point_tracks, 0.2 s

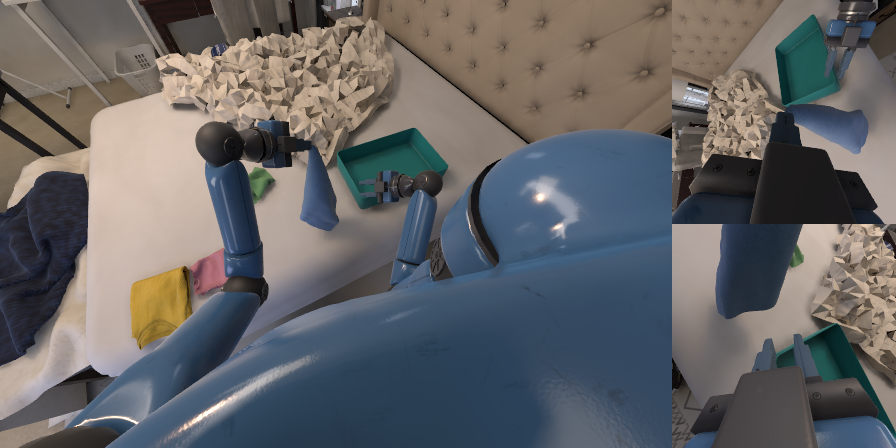R 97 -121 770, -67 -6 74, -4 -99 -12, 28. L -80 -200 570, 55 -27 79, 2 95 31, 1. Base. Camera 809, 0 -48 -88
0: (393.5, 185.6, 0.682)
1: (363.4, 194.7, 0.773)
2: (363.1, 180.6, 0.767)
10: (266.1, 144.1, 0.475)
11: (303.8, 148.6, 0.573)
12: (303.2, 140.1, 0.567)
base: (0.000, 0.000, 0.000)

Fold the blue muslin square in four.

10: (265.8, 140.3, 0.493)
11: (302.3, 145.4, 0.591)
12: (301.8, 137.3, 0.585)
